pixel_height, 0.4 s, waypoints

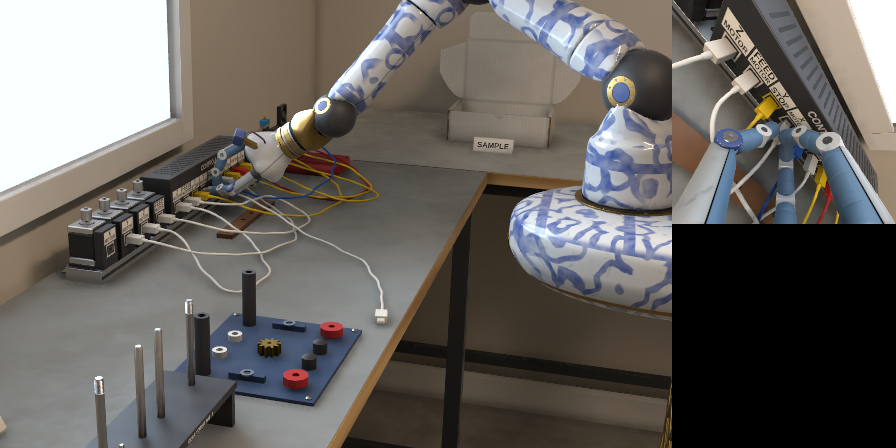R -199 469 1676, -80 55 22, 2 -35 94, 5, tips 0 -14 146, 1 1 141, -11 10 146. Base. Camera 527, 1 31 95, 100 -2 0

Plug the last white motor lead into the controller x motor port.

R214184056496500502495t500512494i495498497m513486491 B500501500
